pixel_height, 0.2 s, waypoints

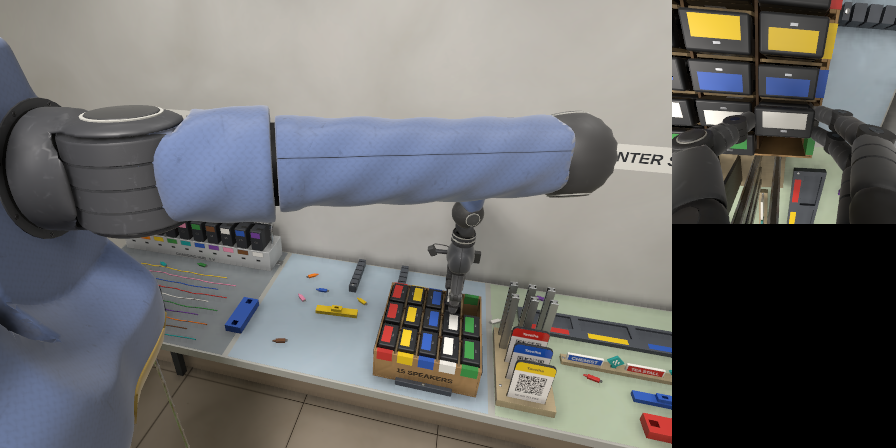R 319 799 938, 0 100 0, 27 0 96, 73, tips 0 -48 176, 15 48 178, -15 47 178. Base. Camera 923, -1 51 86, 100 1 0

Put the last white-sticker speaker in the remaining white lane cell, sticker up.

R453294124500500500498t500499500i500501500m500501500
